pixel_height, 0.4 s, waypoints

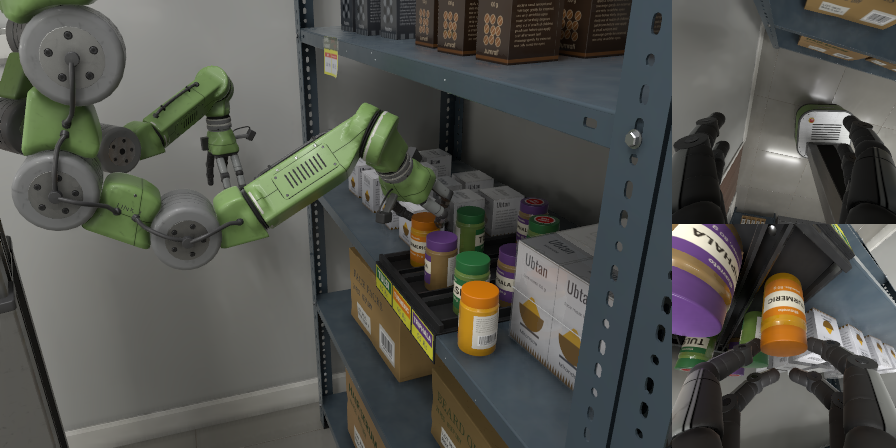R 155 389 978, 44 72 54, -78 0 63, 45, tips 19 -30 146, 18 31 147, -18 13 142, -18 -13 142. L -295 459 1361, 0 100 0, 49 0 -87, 126, tips 18 74 147, 18 -74 147, -18 -74 147, -18 74 147. Base. Camera 496, -2 39 92, 100 4 0

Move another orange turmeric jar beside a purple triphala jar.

R432200126500504500484t500540481i500446470m500468482r500532482 L226186037 B500500500
